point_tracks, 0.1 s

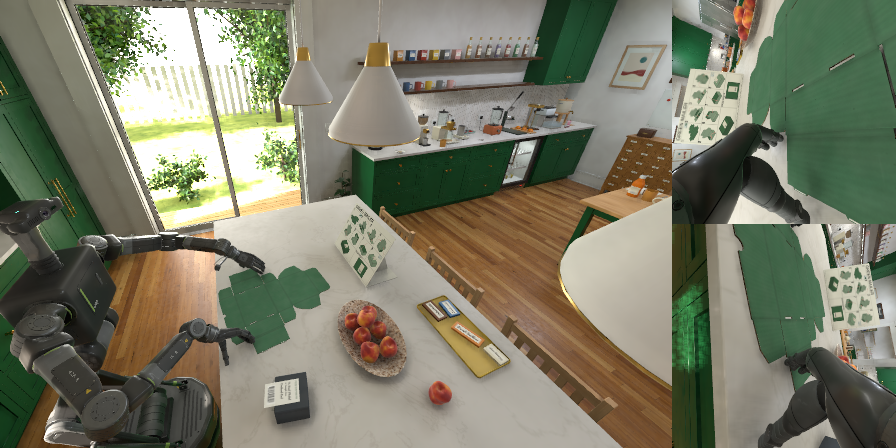R -394 513 1130, 39 90 21, 50 -40 77, 96, tips 15 -12 123, 21 106 124, 4 106 125, -13 107 122, -28 104 102. L -464 251 1556, 11 51 85, -94 -22 25, 96, tips 15 12 123, 21 -106 124, 4 -106 125, -13 -107 122, -28 -104 102. Base. Camera 1042, -1 -85 -53
0: (223.3, 325.8, 1.104)
1: (225.9, 361.4, 1.085)
2: (248.0, 339.8, 1.175)
3: (0.015, -0.012, 0.123)
4: (0.021, 0.106, 0.124)
5: (0.004, 0.106, 0.125)
6: (-0.013, 0.107, 0.122)
7: (-0.028, 0.104, 0.102)
10: (243.0, 259.6, 1.454)
11: (242.5, 265.5, 1.571)
12: (260.6, 271.0, 1.541)
13: (0.015, 0.012, 0.123)
14: (0.021, -0.106, 0.124)
15: (0.004, -0.106, 0.125)
16: (-0.013, -0.107, 0.122)
17: (-0.028, -0.104, 0.102)
base: (0.000, 0.000, 0.000)

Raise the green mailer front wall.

0: (223.0, 325.1, 1.110)
1: (225.6, 360.5, 1.091)
2: (247.6, 339.1, 1.180)
10: (241.8, 261.0, 1.447)
11: (241.4, 266.8, 1.565)
12: (259.5, 272.3, 1.535)
